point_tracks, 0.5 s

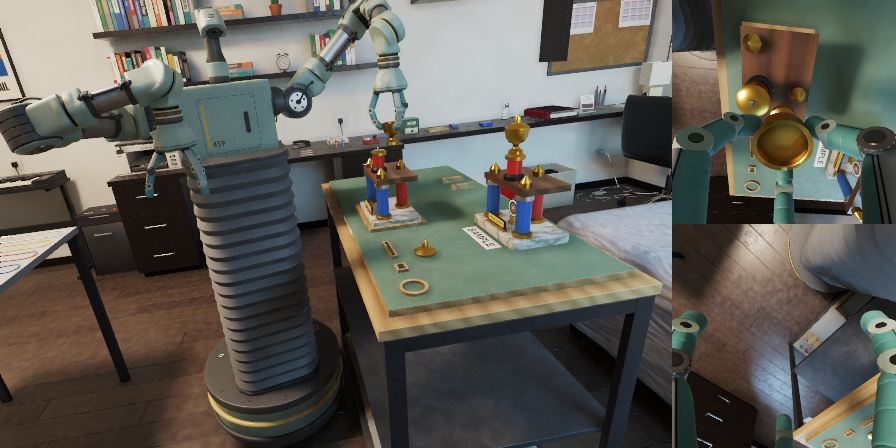R -360 -92 953, 10 92 37, 94 -21 27, 142, tips 0 -82 147, 71 41 147, -71 41 147. L 158 -281 1120, 11 92 37, 72 -32 61, 45, tips 0 29 146, 27 -16 146, -27 -15 146. Base. Camera 463, -10 -92 -37
0: (172.6, 134.6, 0.908)
1: (149.2, 191.2, 0.931)
2: (219.5, 178.7, 0.975)
3: (0.000, -0.082, 0.147)
4: (0.071, 0.041, 0.147)
5: (-0.071, 0.041, 0.147)
10: (388.6, 78.5, 1.076)
11: (398.2, 121.5, 1.140)
12: (383.5, 125.4, 1.100)
13: (0.000, 0.029, 0.146)
14: (0.027, -0.016, 0.146)
15: (-0.027, -0.015, 0.146)
base: (0.000, 0.000, 0.000)

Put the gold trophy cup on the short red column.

0: (172.3, 134.6, 0.907)
1: (148.9, 191.2, 0.930)
2: (219.3, 178.7, 0.974)
10: (372.5, 78.0, 1.078)
11: (379.8, 121.3, 1.141)
12: (370.7, 124.4, 1.104)
13: (0.000, 0.013, 0.140)
14: (0.006, -0.003, 0.137)
15: (-0.006, -0.004, 0.137)
